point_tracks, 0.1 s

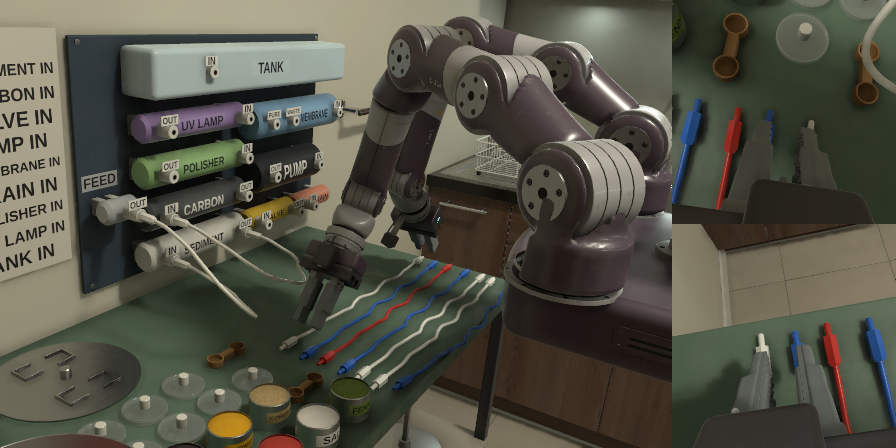R 196 42 1409, 30 57 77, 84 22 -49, 21. L -42 151 1044, -40 88 -25, -84 -24 49, 21. Base. Camera 1398, 6 -95 -32
0: (414.1, 210.0, 1.317)
1: (417.0, 240.1, 1.419)
2: (434.2, 244.5, 1.399)
10: (338.7, 250.6, 1.074)
11: (298.3, 313.4, 1.054)
12: (319.2, 321.4, 1.034)
base: (0.000, 0.000, 0.000)

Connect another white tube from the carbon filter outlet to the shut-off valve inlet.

0: (403.7, 205.6, 1.325)
1: (407.6, 236.4, 1.427)
2: (424.6, 240.6, 1.406)
10: (325.8, 244.0, 1.089)
11: (285.7, 305.8, 1.068)
12: (306.1, 313.5, 1.048)
